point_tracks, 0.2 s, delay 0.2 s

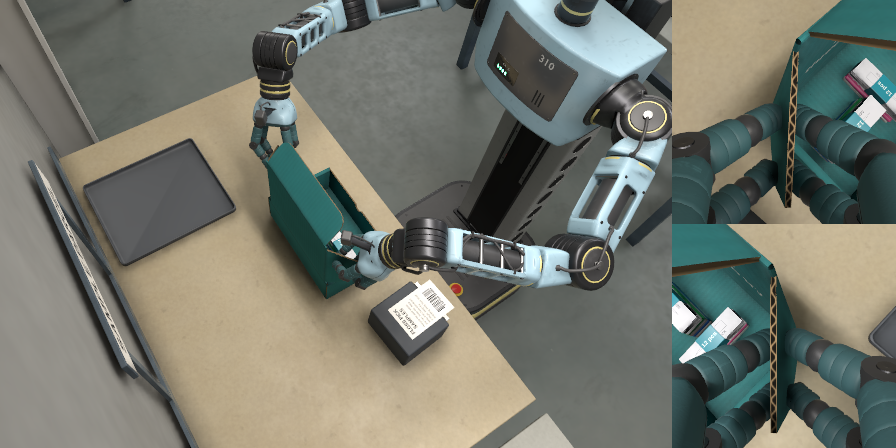R -128 -134 1159, -6 88 47, -97 -16 18, 0, tips 19 -8 130, 19 7 130, -19 7 132, -19 -7 131. L 21 75 1050, -54 21 82, 22 -90 37, 0, tips 18 7 131, 19 -7 131, -19 -9 131, -19 5 131. Base. Camera 1133, 5 -48 -87
0: (274.0, 101.9, 1.103)
1: (278.2, 159.3, 1.157)
2: (269.1, 158.0, 1.160)
3: (0.019, -0.008, 0.130)
4: (0.019, 0.007, 0.130)
5: (-0.019, 0.007, 0.132)
6: (-0.019, -0.007, 0.131)
10: (385.1, 252.6, 0.952)
11: (347.2, 258.0, 1.054)
12: (344.9, 267.8, 1.046)
13: (0.018, 0.007, 0.131)
14: (0.019, -0.007, 0.131)
15: (-0.019, -0.009, 0.131)
16: (-0.019, 0.005, 0.131)
base: (0.000, 0.000, 0.000)

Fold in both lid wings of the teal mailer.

0: (289.9, 106.8, 1.105)
1: (285.1, 165.1, 1.149)
2: (277.9, 161.9, 1.159)
3: (0.019, -0.001, 0.127)
4: (0.019, -0.004, 0.126)
5: (-0.019, -0.009, 0.124)
6: (-0.019, 0.006, 0.124)
10: (388.3, 237.6, 0.972)
11: (343.7, 248.4, 1.062)
12: (345.5, 258.6, 1.058)
13: (0.019, -0.003, 0.127)
14: (0.019, 0.007, 0.125)
15: (-0.019, 0.004, 0.125)
16: (-0.019, -0.005, 0.126)
